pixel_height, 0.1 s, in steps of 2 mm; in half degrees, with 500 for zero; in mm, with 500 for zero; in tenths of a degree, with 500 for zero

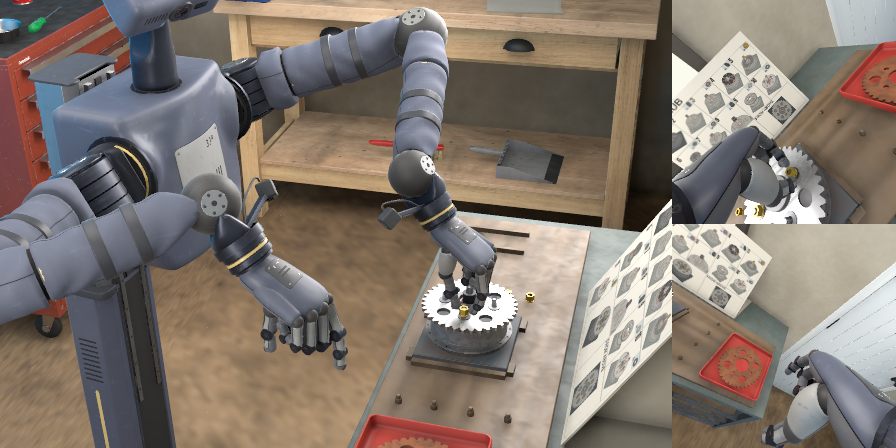R -66 724 1004, 0 100 0, 91 0 -42, 56, tips 15 -1 125, 15 95 126, 6 44 74, -10 40 65, -22 39 59. L 170 854 1296, 0 100 0, -83 0 55, 6, tips 16 -32 124, 16 -62 125, 6 -45 63, -10 -41 57, -22 -41 52. Base. Camera 1826, -2 48 88, 100 4 0

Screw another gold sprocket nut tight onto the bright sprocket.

R304351551500500500501i500500500m500500499r500500500l501500500 L464304486500449500502t500502500i499499500m500501507r500500504l501500501 B500500500
